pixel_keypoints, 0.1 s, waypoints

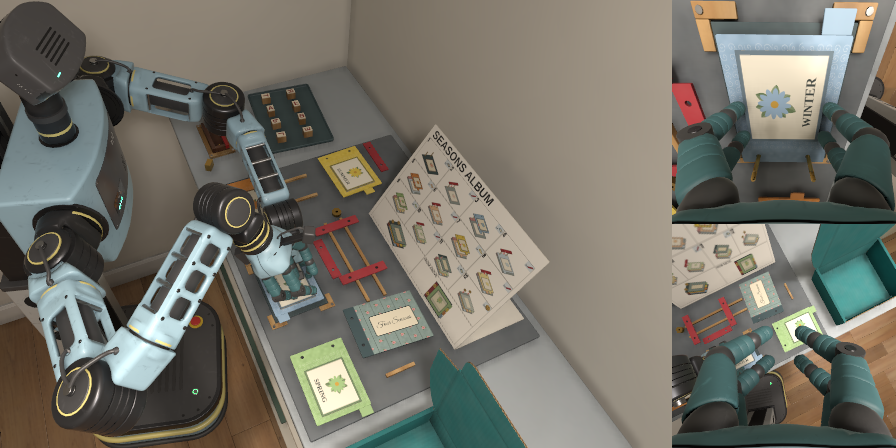R -58 98 937, 46 55 69, -3 79 -61, 22, tips 19 -19 131, 19 19 131, -19 19 131, -19 -19 131. L -116 120 1285, -4 60 80, -91 31 -28, 80, tips 19 48 131, 19 -48 131, -19 -48 131, -19 48 131. Base. Camera 1132, 4 -61 -79

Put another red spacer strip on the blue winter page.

R441495585475547568468571574i500500500m500500500r500500500 L443499477426556479464536478t500501500i500500500m500500500r500499500 B499500500
